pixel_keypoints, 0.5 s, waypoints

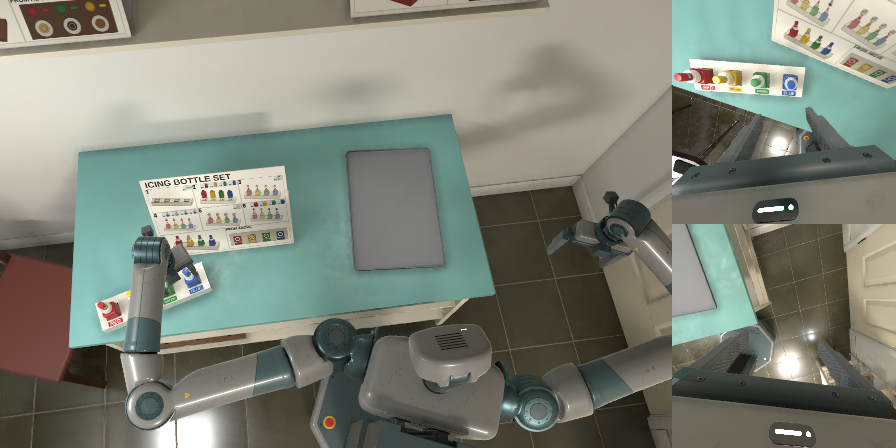R 644 85 1419, -2 37 93, 96 25 -8, 128. L -436 159 1478, -2 36 93, 81 -54 23, 80. Base. Camera 1659, 2 -36 -93

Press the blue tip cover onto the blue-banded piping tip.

R759523501711535500765556501 L332594476360595478328626478 B500500500
